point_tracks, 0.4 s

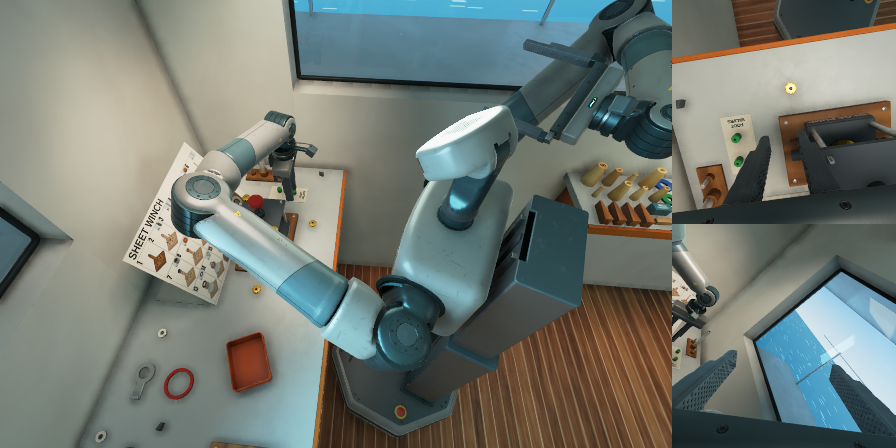R 345 -287 655, -71 -53 46, 48 -85 -23, 128. L -146 -105 1065, 1 57 82, -10 82 -57, 37. Base. Camera 1783, 0 -57 -82
0: (571.1, 100.4, 0.600)
1: (486.5, 113.3, 0.672)
2: (531.1, 42.9, 0.638)
10: (285.2, 164.2, 0.967)
11: (288.5, 197.5, 1.049)
12: (291.6, 184.1, 1.082)
base: (0.000, 0.000, 0.000)

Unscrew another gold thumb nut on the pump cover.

0: (571.5, 100.5, 0.599)
1: (486.8, 113.3, 0.671)
2: (531.4, 42.9, 0.638)
10: (248.0, 153.2, 0.900)
11: (254.5, 189.7, 0.983)
12: (258.9, 175.6, 1.015)
